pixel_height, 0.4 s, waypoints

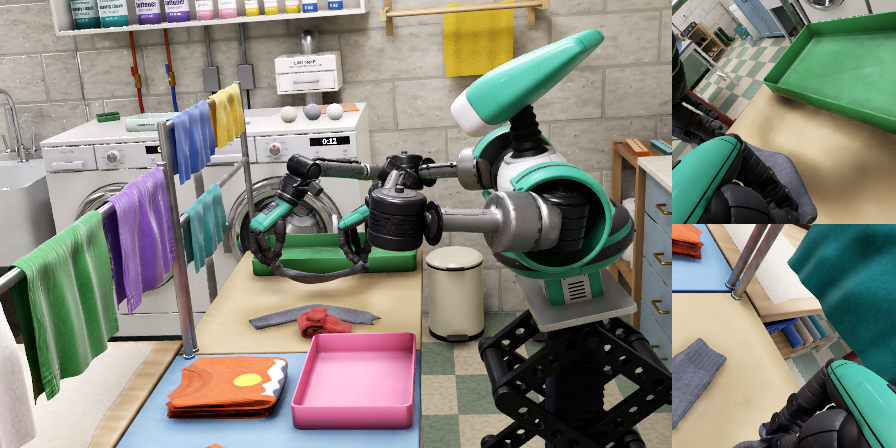R -189 577 1661, 0 100 -1, -90 0 -44, 0, tips 12 40 125, 24 46 124, 4 52 126, -12 47 122, -27 49 109. L 14 577 1653, -1 100 1, 85 1 -52, 0, tips 13 -40 125, 17 -51 125, 5 -51 126, -12 -47 122, -28 -49 109. Base. Camera 675, -2 29 96, 100 8 0

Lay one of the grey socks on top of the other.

R265281077500500500501t505525489i496490496m500493497r500500500l500501500 L358276077500500500501t505474490i502514495m500508496r500499500l500499500 B500500500
